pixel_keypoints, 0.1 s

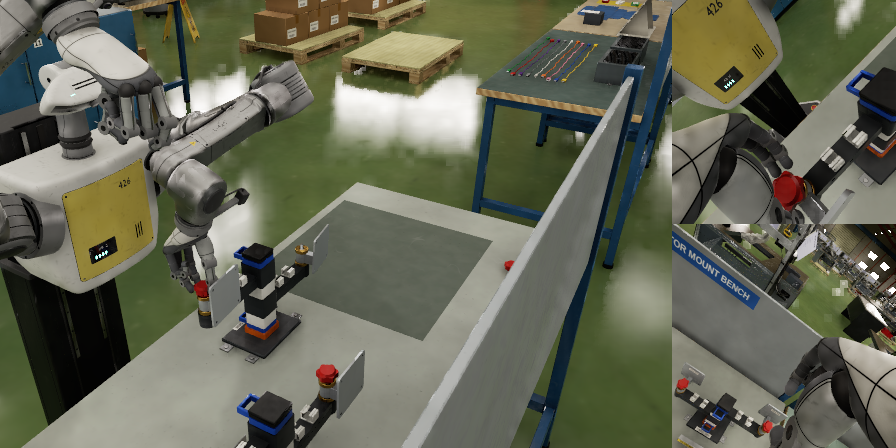R -251 -101 806, -1 87 49, 86 26 -44, 22, tips 15 24 122, 17 78 123, 7 47 80, -11 43 71. L -255 118 1211, 21 92 32, 72 7 -69, 45, tips 14 -20 134, 26 -81 135, 6 -81 135, -11 -43 71. Base. Camera 940, 1 -87 -50

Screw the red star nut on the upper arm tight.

R289240500293377499315386501t500500500i500500500m500500500r500500499 L345509489382588508352591490t500500500i500500500m500500500r500500500 B500500500
